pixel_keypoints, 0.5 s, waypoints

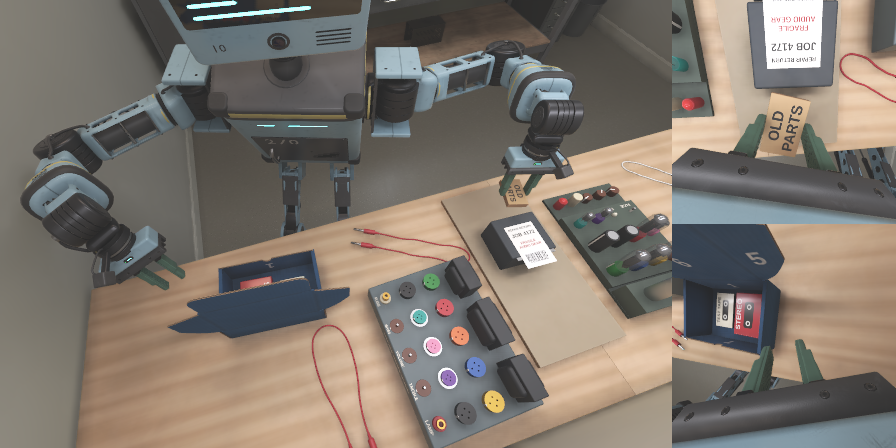R -358 118 681, 40 60 69, -82 58 -3, 32. L 460 -87 806, 4 63 77, -100 1 4, 49. Base. Camera 795, -3 -50 -86

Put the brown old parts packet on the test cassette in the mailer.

R288534500 L626435452601489456625487459 B500500500
